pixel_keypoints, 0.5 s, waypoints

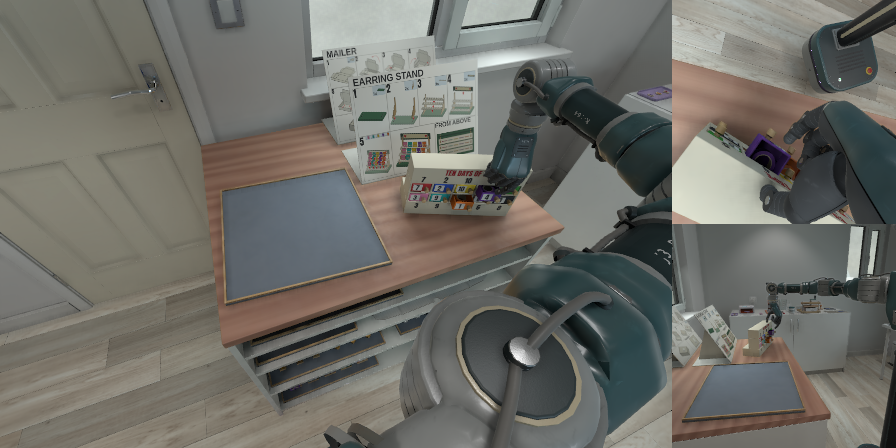R 383 -118 700, 2 16 99, -4 99 -16, 29, tips 18 22 123, 15 89 125, 6 44 74, -10 40 66, -22 39 60. Base. Head -50 48. Camera 1420, 0 -67 -74

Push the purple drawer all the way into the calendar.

R691392498659405500660442496t498491501i500496500m500500500r500500500l500500500 B500500500
